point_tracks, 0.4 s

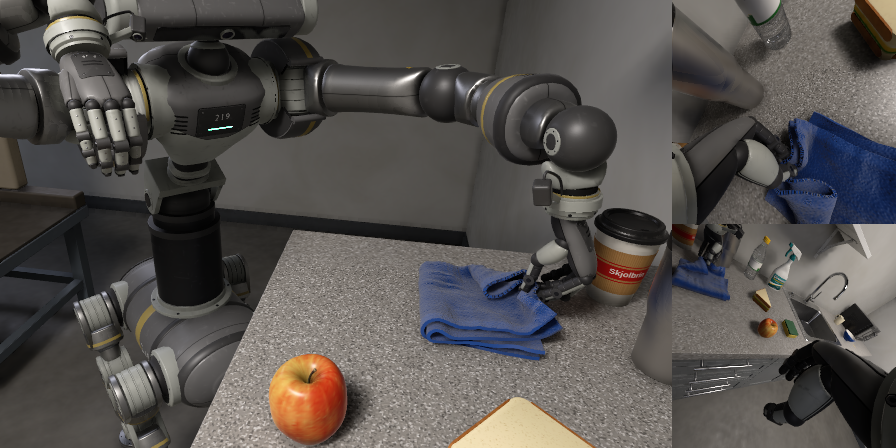R -245 -75 558, -4 90 44, 61 37 -70, 40, tips 13 13 104, 18 66 105, 3 66 105, -10 66 102, -23 68 92. L 254 87 631, -47 64 61, -72 -68 16, 1, tips 13 -31 104, 17 -45 106, 4 -44 105, -11 -43 102, -24 -44 92. Camera 1300, 4 -90 -44
0: (103.2, 45.7, 0.506)
1: (112.7, 149.8, 0.579)
2: (128.4, 164.4, 0.537)
3: (0.013, 0.013, 0.104)
4: (0.018, 0.066, 0.105)
5: (0.003, 0.066, 0.105)
6: (-0.010, 0.066, 0.102)
7: (-0.023, 0.068, 0.092)
10: (607.1, 232.1, 0.558)
11: (525.7, 285.2, 0.632)
12: (538.2, 296.4, 0.629)
13: (0.013, -0.031, 0.104)
14: (0.017, -0.045, 0.106)
15: (0.004, -0.044, 0.105)
16: (-0.011, -0.043, 0.102)
17: (-0.024, -0.044, 0.092)

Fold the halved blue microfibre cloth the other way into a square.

0: (103.1, 45.3, 0.506)
1: (112.6, 149.5, 0.579)
2: (128.4, 164.1, 0.537)
4: (0.018, 0.067, 0.105)
10: (600.4, 200.7, 0.551)
11: (528.8, 267.8, 0.624)
12: (559.7, 286.4, 0.611)
13: (0.013, -0.022, 0.105)
14: (0.018, -0.057, 0.105)
15: (0.003, -0.056, 0.105)
16: (-0.011, -0.055, 0.102)
17: (-0.023, -0.057, 0.092)
